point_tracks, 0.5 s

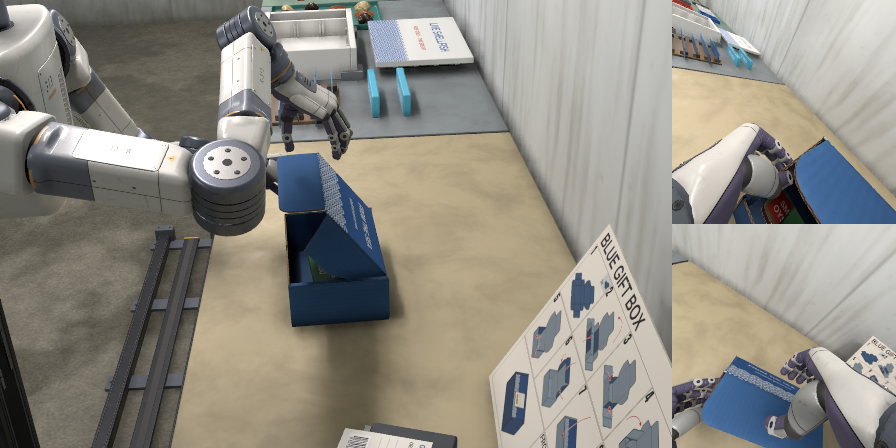R -38 -132 1462, -3 82 57, 100 3 1, 62, tips 15 8 124, 21 85 126, 4 85 125, -13 86 122, -28 88 110. L -44 -61 1618, 84 54 -5, -30 39 -87, 0, tips 15 -38 124, 22 -53 126, 5 -53 126, -12 -46 120, -27 -49 109. Base. Camera 843, -4 -88 -48
0: (313.4, 77.9, 1.395)
1: (287.7, 143.2, 1.462)
2: (336.8, 144.7, 1.463)
3: (0.015, 0.008, 0.124)
4: (0.021, 0.085, 0.126)
5: (0.004, 0.085, 0.125)
6: (-0.013, 0.086, 0.122)
7: (-0.028, 0.088, 0.110)
10: (256.9, 155.2, 1.624)
11: (309.5, 191.9, 1.609)
12: (313.1, 188.1, 1.626)
13: (0.015, -0.038, 0.124)
14: (0.022, -0.053, 0.126)
15: (0.005, -0.053, 0.126)
16: (-0.012, -0.046, 0.120)
17: (-0.027, -0.049, 0.109)
base: (0.000, 0.000, 0.000)

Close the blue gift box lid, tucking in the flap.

0: (313.4, 67.8, 1.446)
1: (283.5, 134.3, 1.495)
2: (330.9, 136.5, 1.507)
5: (0.004, 0.086, 0.125)
7: (-0.027, 0.087, 0.110)
10: (257.6, 155.9, 1.624)
11: (309.7, 193.3, 1.609)
12: (313.3, 189.5, 1.626)
13: (0.017, -0.052, 0.119)
14: (0.020, -0.042, 0.121)
15: (0.005, -0.045, 0.122)
